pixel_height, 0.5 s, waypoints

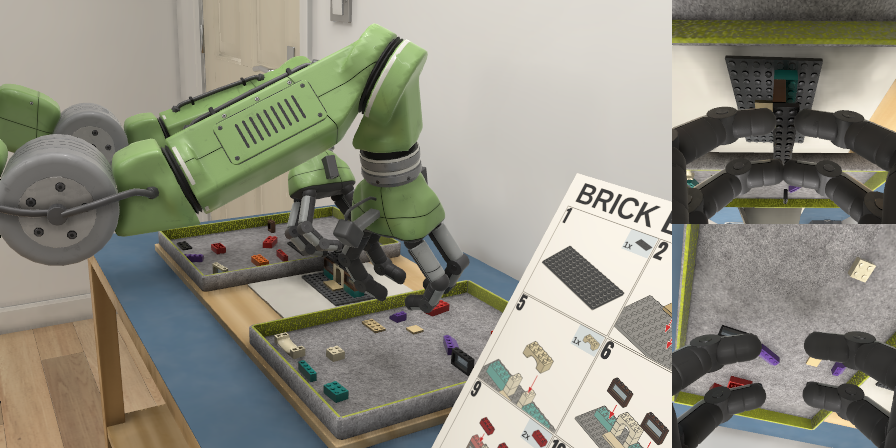R 81 324 752, 15 97 19, -79 0 62, 24, tips 18 -20 130, 18 20 130, -18 20 131, -18 -20 131. L 6 367 997, 23 88 -43, 89 -1 46, 10, tips 18 13 131, 18 -13 131, -18 -6 130, -18 7 130. Base. Camera 425, 0 31 95, 100 -1 0

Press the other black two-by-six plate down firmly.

R405295101t500500500i500500500m500499500r500501500 L336254058500500499510t500505500i500494500m500489500r500510500 B500500500
